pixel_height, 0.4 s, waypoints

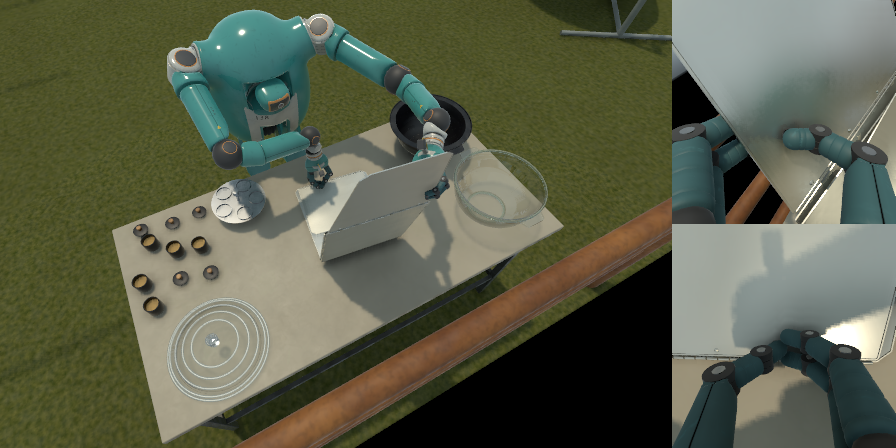R -61 1164 900, 14 98 -12, -92 8 -38, 0, tips 0 -6 142, 12 5 144, -12 4 141. L 219 771 548, -24 24 -94, -81 48 33, 6, tips 0 8 120, 12 -19 132, -12 -11 129. Base. Camera 1185, 0 85 52, 100 0 0

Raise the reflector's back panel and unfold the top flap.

R319185006500500502500t500501501i500500500m500504503 L425201416500497498494t500492503i500514492m500505497 B500500500
